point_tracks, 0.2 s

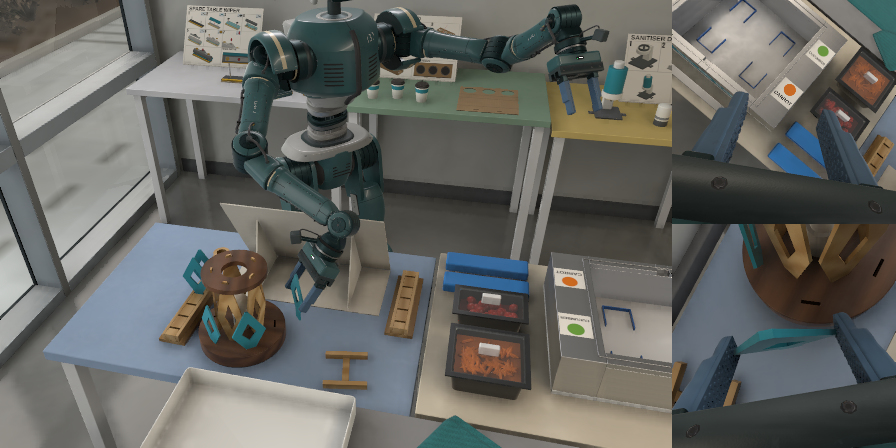R -91 169 1407, -52 81 27, -41 -51 75, 79. L 560 -264 1345, 18 98 -9, -96 16 -22, 58. Base. Camera 1055, -2 -83 -56
0: (322.8, 254.0, 1.375)
1: (304.3, 307.5, 1.370)
2: (289.1, 282.1, 1.444)
10: (571.5, 55.4, 1.356)
11: (568.0, 108.1, 1.337)
12: (598.1, 104.1, 1.353)
base: (0.000, 0.000, 0.000)

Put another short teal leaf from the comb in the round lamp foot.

0: (320.2, 259.1, 1.379)
1: (299.6, 310.4, 1.380)
2: (288.5, 287.1, 1.449)
10: (571.4, 55.4, 1.356)
11: (567.9, 108.1, 1.337)
12: (598.0, 104.1, 1.353)
